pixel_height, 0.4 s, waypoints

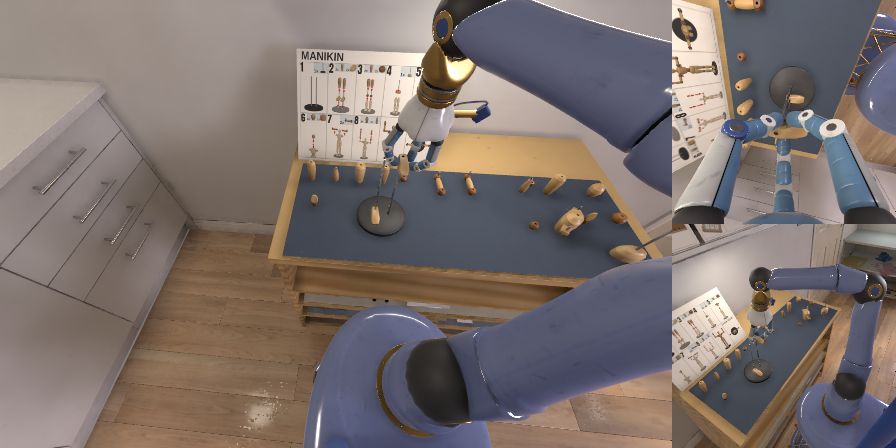R 150 365 413, -1 99 16, -47 13 -87, 16, tips 0 -10 146, 10 6 146, -23 13 147. Base. Camera 583, 0 82 57, 100 0 0

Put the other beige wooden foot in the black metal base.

R408161212500500500498t500500501i500500501m501501500 B500500500
